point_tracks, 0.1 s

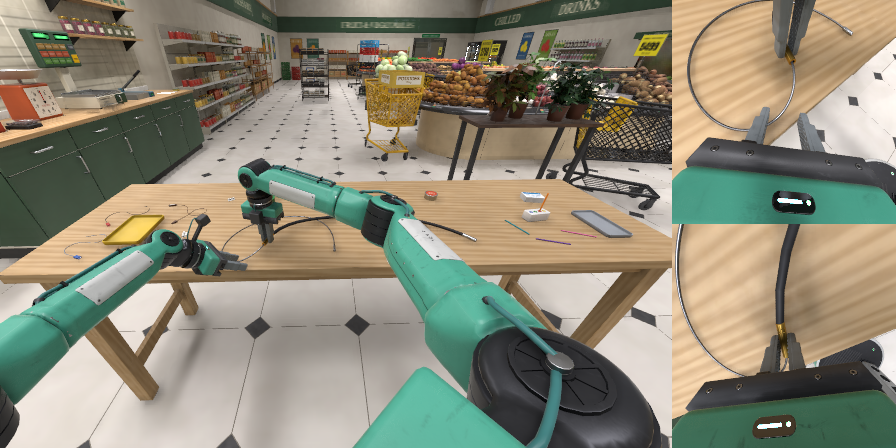R -213 43 814, 0 84 55, 96 15 -24, 11. L -283 111 757, 54 25 80, 70 40 -60, 42. Camera 527, 0 -84 -54
0: (260.4, 202.9, 0.749)
1: (262.0, 235.9, 0.818)
2: (271.1, 237.6, 0.811)
10: (197.1, 254.7, 0.661)
11: (242.3, 266.6, 0.739)
12: (232.1, 256.2, 0.776)

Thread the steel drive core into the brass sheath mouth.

0: (260.4, 202.8, 0.748)
1: (263.6, 236.1, 0.817)
2: (269.5, 237.2, 0.812)
10: (197.0, 254.3, 0.665)
11: (238.6, 262.7, 0.754)
12: (235.0, 259.1, 0.767)
